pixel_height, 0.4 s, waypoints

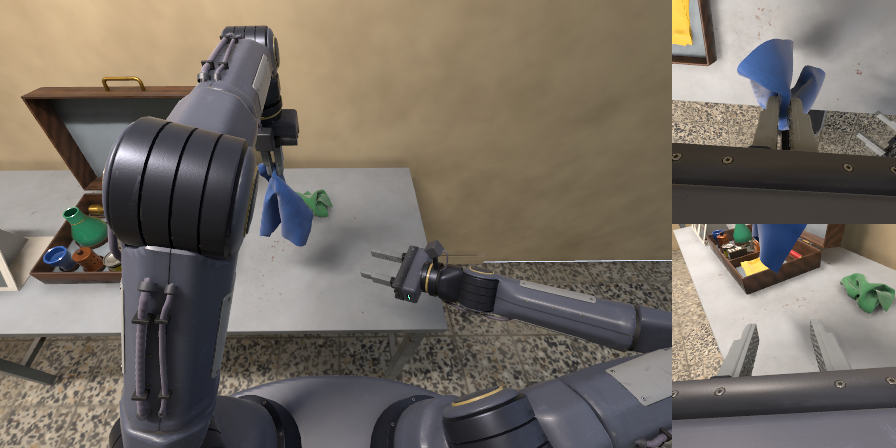R 81 595 356, -84 31 44, 46 0 89, 50. L -126 418 477, 0 100 0, 100 0 0, 9. Base. Head 0 52. Camera 800, 0 78 62, 100 0 0

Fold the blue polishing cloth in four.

R371262205500500500500 L274167382500500500496 B500500500
